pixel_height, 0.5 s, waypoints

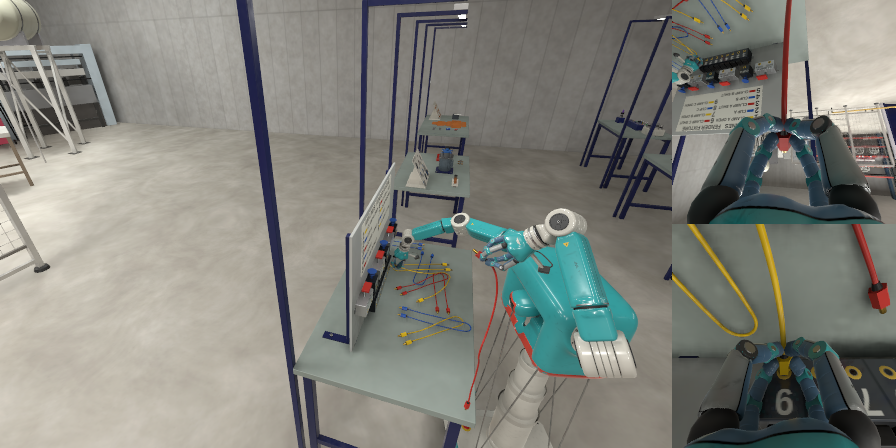R 333 1158 1580, -22 97 8, -89 -16 -43, 12, tips 0 -9 121, 9 0 121, 0 17 123, -17 0 122. L 419 548 770, -57 73 38, 4 48 -87, 12, tips 0 9 121, 9 0 122, 0 -17 123, -17 0 123. Base. Camera 1230, -1 48 88, 100 2 0

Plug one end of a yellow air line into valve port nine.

R393264073500500501488t500526479i465500466m500460465r540500465 L487258681500500500488t500483488i472500478m500531478r531500478
